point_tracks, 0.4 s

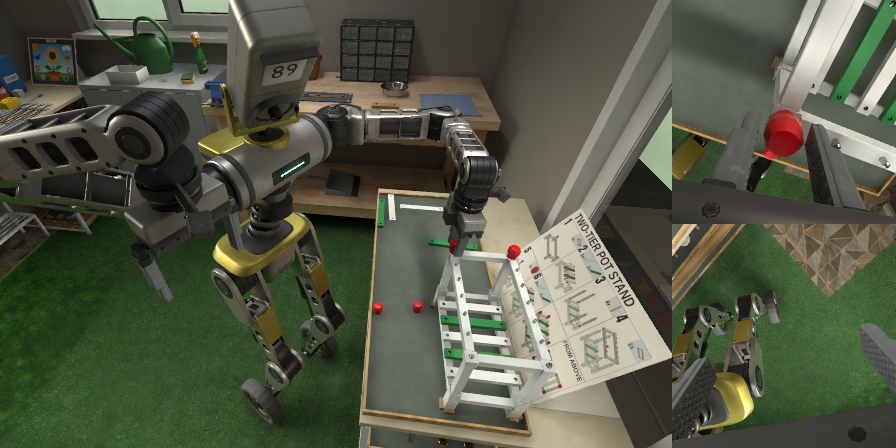R -192 58 501, 1 76 66, -62 52 -59, 110. L 289 51 844, 0 76 66, 4 65 -75, 35. Base. Camera 844, -1 -76 -66
0: (175.4, 196.1, 0.422)
1: (236.9, 238.9, 0.539)
2: (159.5, 292.3, 0.463)
10: (466.9, 204.8, 0.766)
11: (458.3, 252.3, 0.823)
12: (451.5, 236.2, 0.865)
base: (0.000, 0.000, 0.000)

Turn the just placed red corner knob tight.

0: (175.3, 195.9, 0.422)
1: (236.9, 238.8, 0.539)
2: (159.4, 292.1, 0.463)
10: (466.6, 204.6, 0.766)
11: (466.0, 248.5, 0.832)
12: (443.8, 239.5, 0.856)
